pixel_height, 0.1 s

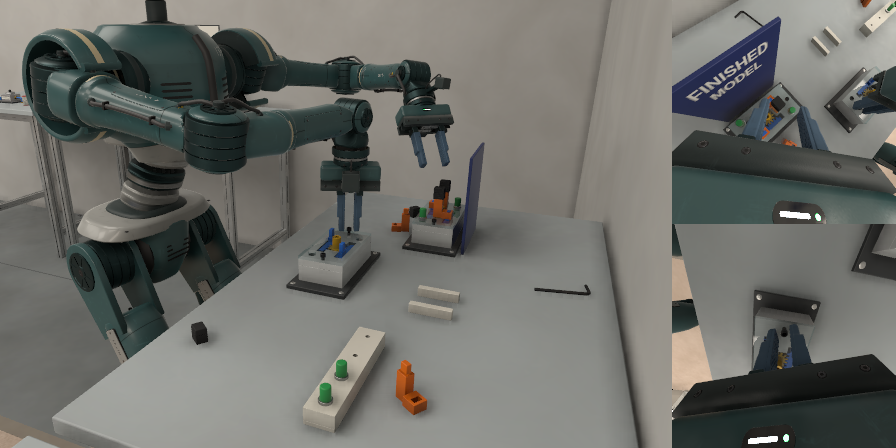R 28 365 969, -1 100 -1, 100 1 1, 17. L 205 265 1086, 16 76 -62, -97 1 -25, 40. Base. Camera 438, 0 35 94, 100 -1 0

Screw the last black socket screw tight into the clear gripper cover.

R348223074501445500500 B500500500
